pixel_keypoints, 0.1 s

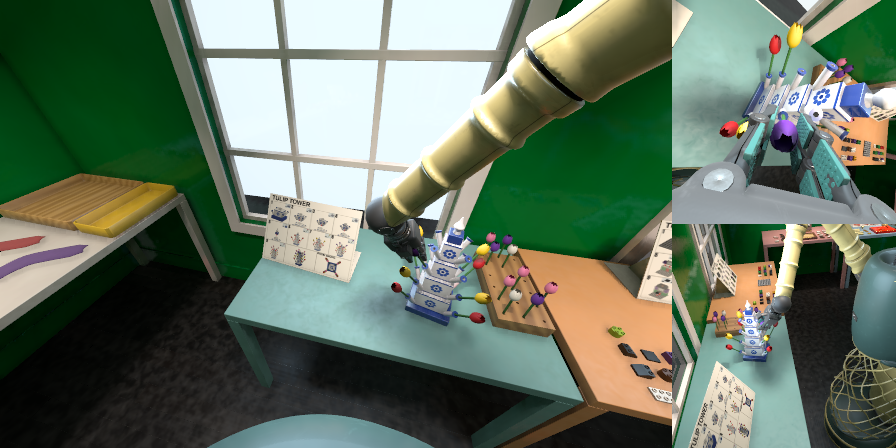R 230 81 680, 53 43 73, 85 -20 -49, 28. Base. Camera 792, 0 -79 -61

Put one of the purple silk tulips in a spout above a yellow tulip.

R565518509572544505585540512 B500500500
